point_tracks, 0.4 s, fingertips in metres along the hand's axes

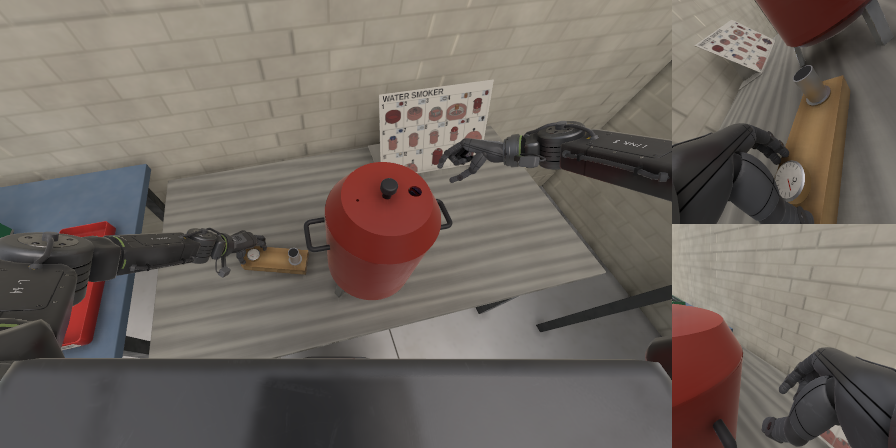R 260 -122 623, -55 56 62, -56 -80 23, 18, tips 13 18 105, 13 61 105, 5 37 62, -8 34 55, -18 33 50. L -257 93 837, 0 51 86, -73 59 -35, 60, tips 12 -3 105, 20 -75 106, 5 -75 105, -8 -34 55, -18 -33 50. Base. Head 0 59. Camera 817, 0 -51 -86
0: (494.4, 130.2, 0.549)
1: (452.4, 176.5, 0.619)
2: (441.7, 164.2, 0.628)
3 thumb: (0.013, 0.018, 0.105)
4 index: (0.013, 0.061, 0.105)
5 middle: (0.005, 0.037, 0.062)
6 ring: (-0.008, 0.034, 0.055)
7 little: (-0.018, 0.033, 0.050)
10: (240.7, 234.8, 0.733)
11: (241.6, 261.2, 0.823)
12: (263.0, 245.0, 0.851)
13 thumb: (0.012, -0.003, 0.105)
14 index: (0.020, -0.075, 0.106)
15 middle: (0.005, -0.075, 0.105)
16 ring: (-0.008, -0.034, 0.055)
17 little: (-0.018, -0.033, 0.050)
base: (0.000, 0.000, 0.000)
head: (0.002, 1.030)

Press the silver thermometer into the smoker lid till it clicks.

0: (494.3, 130.2, 0.549)
1: (452.4, 176.5, 0.619)
2: (441.6, 164.1, 0.628)
7 little: (-0.018, 0.033, 0.049)
10: (240.9, 235.0, 0.735)
11: (242.7, 260.6, 0.825)
12: (262.2, 245.8, 0.851)
13 thumb: (0.012, -0.006, 0.105)
14 index: (0.020, -0.071, 0.106)
15 middle: (0.005, -0.070, 0.105)
head: (-0.001, 1.031)
